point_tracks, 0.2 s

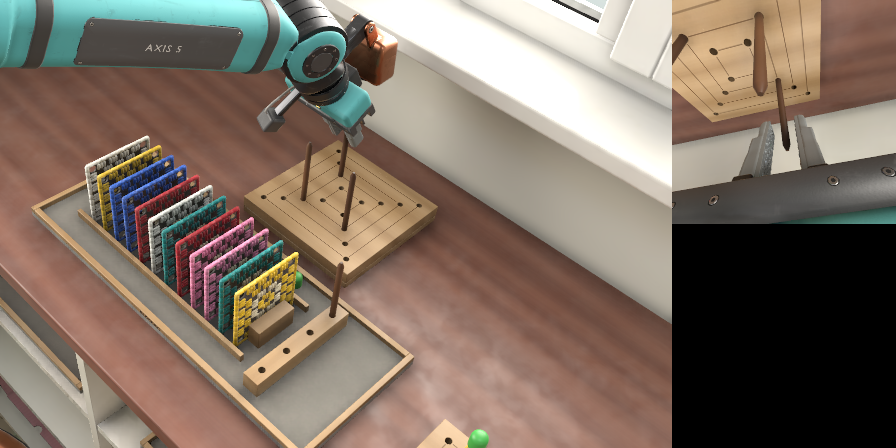R 14 -131 1109, 24 39 89, -73 -53 42, 24. Camera 1593, 11 -71 -70
0: (324.1, 84.5, 1.002)
1: (356.7, 138.2, 1.099)
2: (333.7, 123.0, 1.118)

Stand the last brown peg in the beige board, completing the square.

0: (323.5, 83.2, 1.000)
1: (356.4, 137.0, 1.097)
2: (333.2, 121.7, 1.116)
